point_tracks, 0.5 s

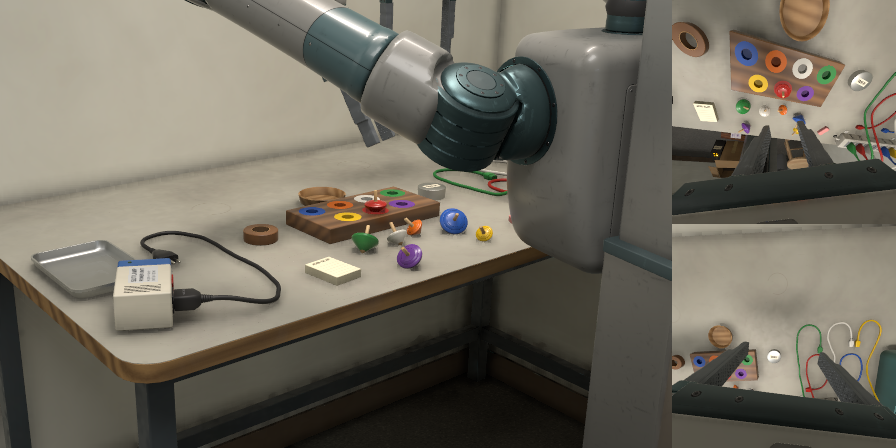R 163 -340 1797, -1 95 32, 89 -14 44, 128. L 75 -154 1545, 39 92 7, 49 -27 83, 50. Camera 519, 1 -95 -32
0: (417.7, -6.3, 1.759)
1: (383.8, 56.9, 1.765)
2: (445.9, 52.7, 1.830)
10: (351.3, 70.3, 1.537)
11: (386.7, 130.9, 1.574)
12: (368.8, 138.4, 1.516)

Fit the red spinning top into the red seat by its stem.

done
